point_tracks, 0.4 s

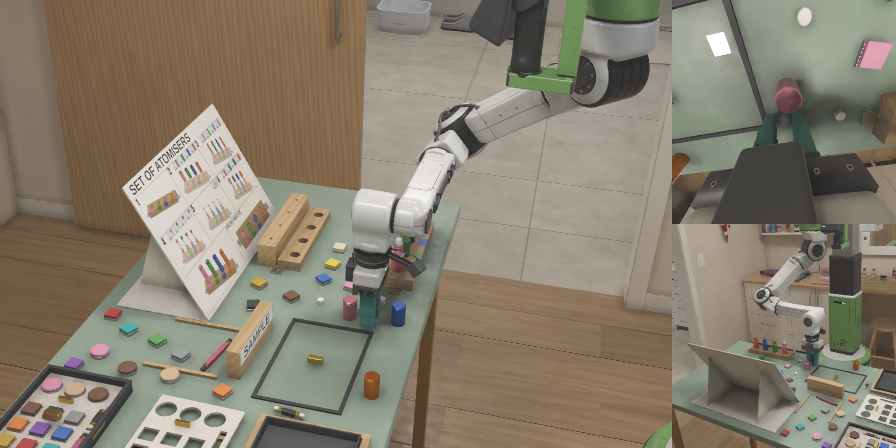R 63 173 1697, -2 87 49, 26 -47 84, 25. Base. Camera 1804, 2 -87 -49
0: (371.0, 260.7, 1.638)
1: (365.8, 321.3, 1.678)
2: (371.3, 308.0, 1.716)
base: (0.000, 0.000, 0.000)

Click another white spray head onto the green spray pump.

0: (371.0, 263.0, 1.641)
1: (367.4, 319.8, 1.692)
2: (369.8, 313.8, 1.709)
